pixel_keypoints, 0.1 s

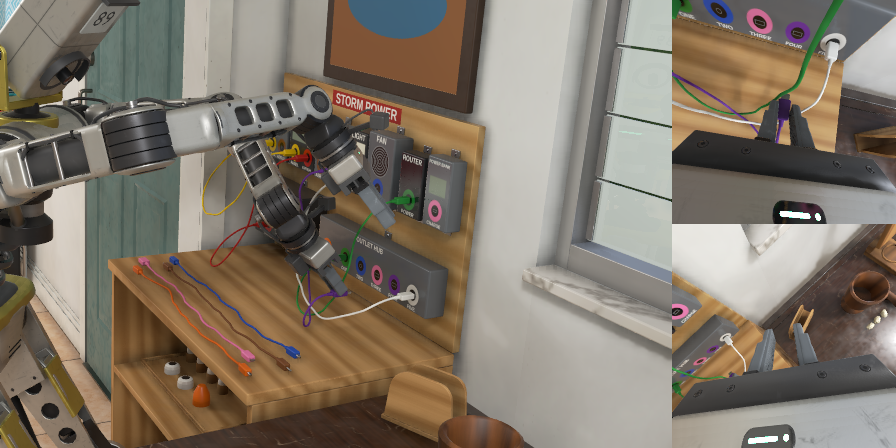R 79 -12 1425, 59 78 20, -2 27 -96, 27. L 0 114 1673, 48 69 54, 52 27 -81, 17. Base. Camera 665, 7 -96 -27

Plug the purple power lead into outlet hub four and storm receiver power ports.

R504397500548482500549493500 L491519516524587520519582512 B500500500
